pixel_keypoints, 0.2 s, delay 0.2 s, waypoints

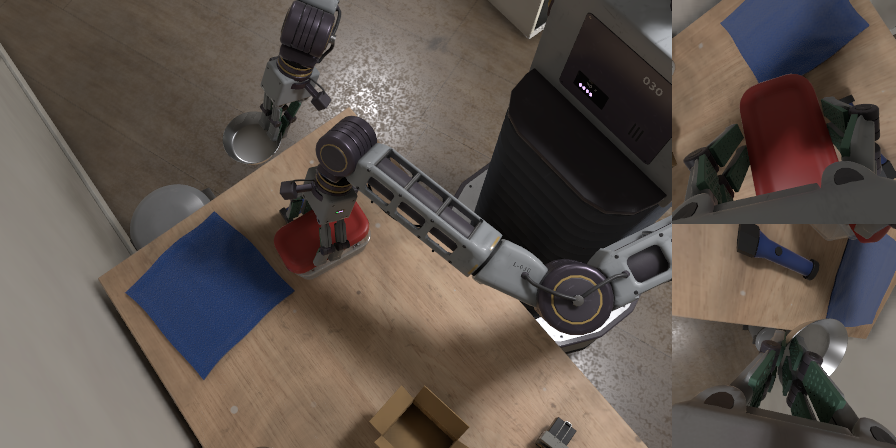R -117 -188 1268, -31 56 77, -77 33 -55, 9. L -41 19 1207, -25 60 76, -46 -76 45, 97. Camera 1234, -7 -35 -93

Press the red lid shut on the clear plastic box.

R455282500443349498434352501 L494459514466490510491553517
